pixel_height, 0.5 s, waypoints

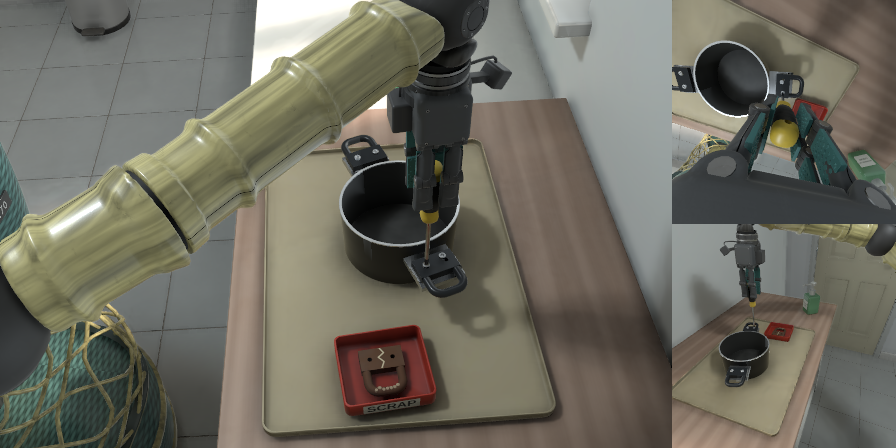R 80 599 617, 1 100 0, 15 0 -99, 27. Camera 836, -4 73 68, 100 5 0

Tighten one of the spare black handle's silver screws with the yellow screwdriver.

R427184233500602500490
